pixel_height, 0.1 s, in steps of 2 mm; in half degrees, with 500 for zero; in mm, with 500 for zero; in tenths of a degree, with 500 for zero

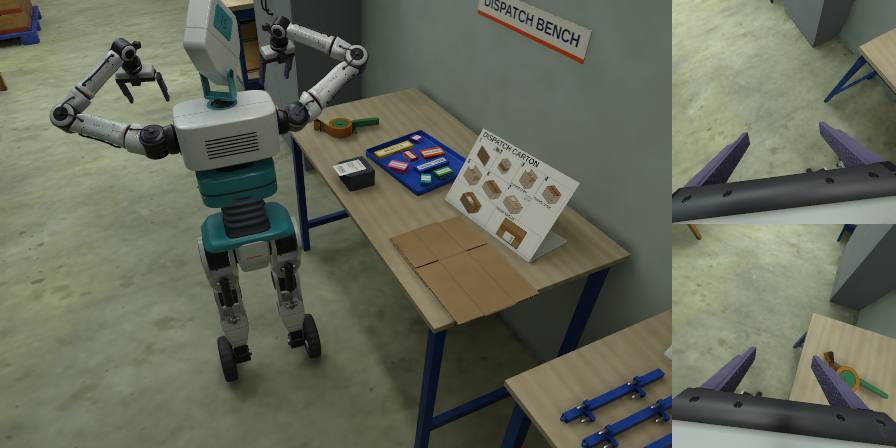R -282 875 2002, -23 91 35, 84 0 55, 102. L -754 873 1850, -2 91 42, 100 0 5, 128. Base. Camera 2074, -2 64 77, 100 3 0

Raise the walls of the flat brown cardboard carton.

R273077600500500500500 L148097601500500500500 B482500500
